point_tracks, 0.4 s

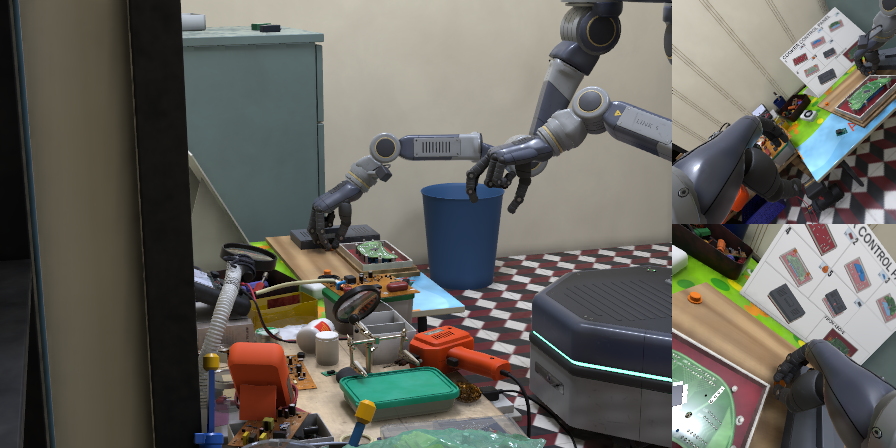R -13 43 2271, -5 98 21, -97 0 -24, 4, tips 16 36 123, 24 53 124, 6 59 125, -10 40 64, -21 39 58. L 285 -43 1910, -29 93 21, 96 28 9, 57, tips 15 -10 124, 23 -83 125, 6 -83 125, -10 -41 66, -21 -39 59. Base. Camera 903, -2 -97 -23
0: (331.8, 187.9, 2.246)
1: (334.4, 242.8, 2.274)
2: (323.5, 242.8, 2.268)
3: (0.016, 0.036, 0.123)
4: (0.024, 0.053, 0.124)
5: (0.006, 0.059, 0.125)
6: (-0.010, 0.040, 0.064)
7: (-0.021, 0.039, 0.058)
10: (514.3, 136.4, 1.884)
11: (512.6, 205.5, 1.913)
12: (472.2, 193.4, 1.907)
13: (0.015, -0.010, 0.124)
14: (0.023, -0.083, 0.125)
15: (0.006, -0.083, 0.125)
16: (-0.010, -0.041, 0.066)
17: (-0.021, -0.039, 0.059)
base: (0.000, 0.000, 0.000)

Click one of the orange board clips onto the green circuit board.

0: (332.3, 176.8, 2.238)
1: (334.0, 232.0, 2.265)
2: (324.9, 232.1, 2.260)
3: (0.017, 0.053, 0.117)
4: (0.022, 0.047, 0.122)
5: (0.006, 0.048, 0.120)
6: (-0.010, 0.040, 0.059)
7: (-0.020, 0.040, 0.055)
13: (0.015, -0.011, 0.124)
14: (0.023, -0.082, 0.125)
16: (-0.010, -0.041, 0.065)
